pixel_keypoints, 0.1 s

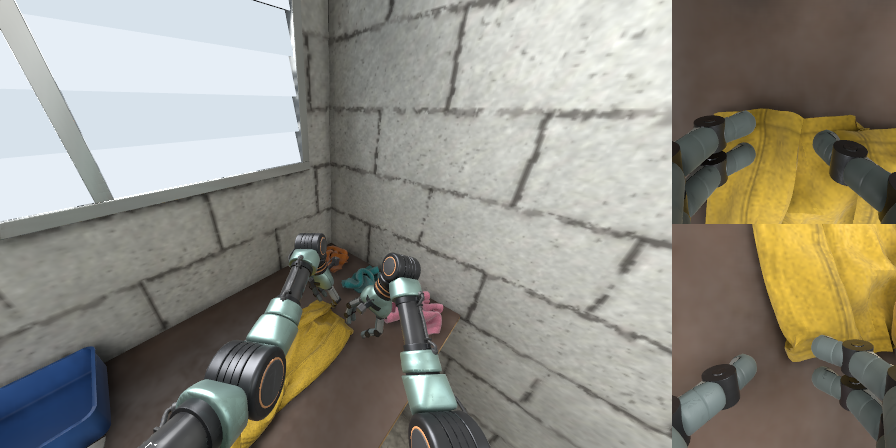R 65 296 654, -40 80 45, -64 -59 48, 36, tips 0 -27 145, 12 26 147, -12 26 147. L -27 248 736, 17 81 56, 70 30 -64, 37, tips 0 28 146, 12 -27 147, -12 -27 147. Base. Head 0 28. Camera 621, 0 -88 -47

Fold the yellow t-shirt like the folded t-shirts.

R541610500527660503516640497t500500500i500500500m500500500 L478571509492615510481601509t500500500i500500500m500500500 B500500500 E500501
